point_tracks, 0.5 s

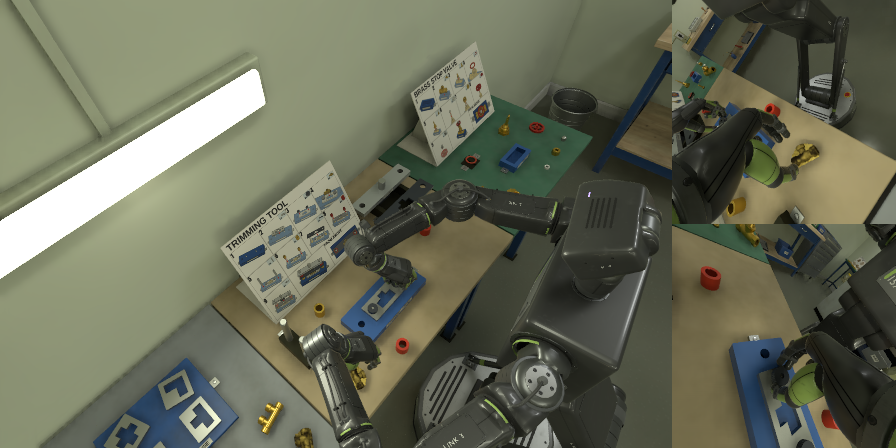R 180 166 1219, 7 60 79, 100 -7 -4, 29, tips 15 24 124, 23 69 125, 6 69 125, -10 41 66, -21 39 60. L 58 363 1044, -7 64 77, -92 25 -30, 43, tips 15 -18 124, 24 -75 125, 6 -76 125, -10 -40 66, -21 -39 59. Base. Camera 1143, -6 -60 -79
0: (397.7, 257.4, 1.124)
1: (387.4, 279.8, 1.220)
2: (404.2, 278.7, 1.218)
3: (0.015, 0.024, 0.124)
4: (0.023, 0.069, 0.125)
5: (0.006, 0.069, 0.125)
6: (-0.010, 0.041, 0.066)
7: (-0.021, 0.039, 0.060)
10: (363.8, 346.8, 0.952)
11: (346.4, 370.7, 1.035)
12: (368.9, 361.9, 1.053)
13: (0.015, -0.018, 0.124)
14: (0.024, -0.075, 0.125)
15: (0.006, -0.076, 0.125)
16: (-0.010, -0.040, 0.066)
17: (-0.021, -0.039, 0.059)
base: (0.000, 0.000, 0.000)

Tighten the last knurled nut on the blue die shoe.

0: (397.2, 257.4, 1.124)
1: (387.2, 278.6, 1.222)
2: (403.6, 280.0, 1.216)
3: (0.015, 0.023, 0.124)
4: (0.023, 0.062, 0.125)
6: (-0.010, 0.041, 0.065)
7: (-0.022, 0.039, 0.059)
10: (363.8, 346.8, 0.952)
11: (346.5, 370.7, 1.035)
12: (368.9, 362.0, 1.053)
13: (0.015, -0.017, 0.124)
14: (0.023, -0.076, 0.125)
